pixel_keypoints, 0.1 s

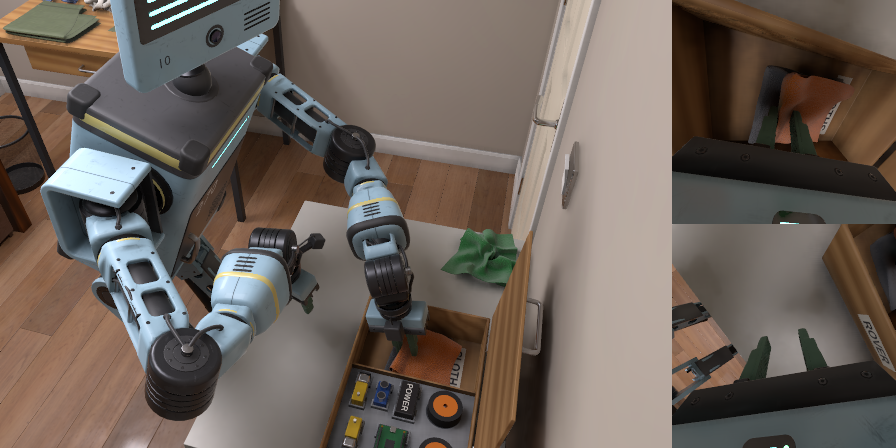R -76 157 1261, 17 56 81, 81 40 -44, 40. L 143 251 1254, 25 75 61, 93 0 -38, 18. Base. Camera 1096, -2 -73 -69

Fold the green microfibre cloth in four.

R448571500 L560623497576684501556681500 B500500500
